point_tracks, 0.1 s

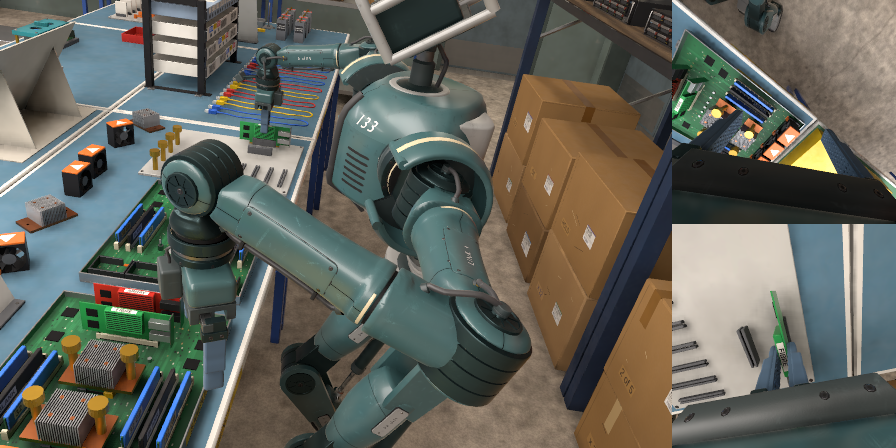R -207 -281 1665, -12 84 52, 10 -51 85, 11. L -152 133 654, -12 85 51, 37 51 -78, 110. Base. Camera 679, 12 -86 -50
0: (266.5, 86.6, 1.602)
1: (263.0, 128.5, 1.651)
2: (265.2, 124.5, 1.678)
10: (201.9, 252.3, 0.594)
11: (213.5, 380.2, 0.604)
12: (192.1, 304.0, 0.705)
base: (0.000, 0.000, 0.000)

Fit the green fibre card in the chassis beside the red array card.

0: (266.8, 82.8, 1.596)
1: (263.6, 124.2, 1.651)
2: (265.0, 121.7, 1.668)
10: (202.0, 252.4, 0.594)
11: (213.6, 380.3, 0.604)
12: (192.1, 304.0, 0.705)
